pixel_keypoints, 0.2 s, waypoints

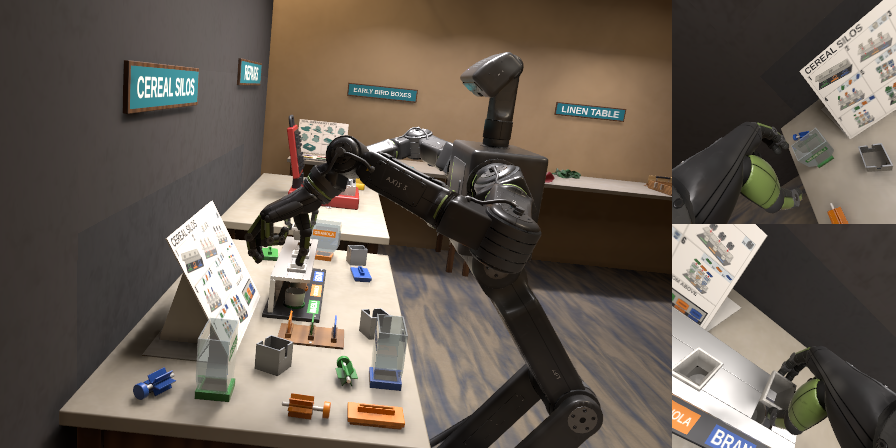R -109 5 1873, -10 97 23, -100 -10 0, 45, tips 16 16 124, 24 76 126, 7 76 125, -10 42 56, -22 42 51. L -103 59 1108, -11 97 22, 99 11 -1, 58, tips 15 -10 124, 24 -83 126, 6 -83 126, -10 -40 66, -21 -39 59. Base. Camera 605, 10 -97 -22

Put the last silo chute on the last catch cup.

R471447506476505506459503506t501518497i499491499m500491498r500500500l500500500 L449451500462551500423543500t500500500i500500500m500499500l499500500 B500500500
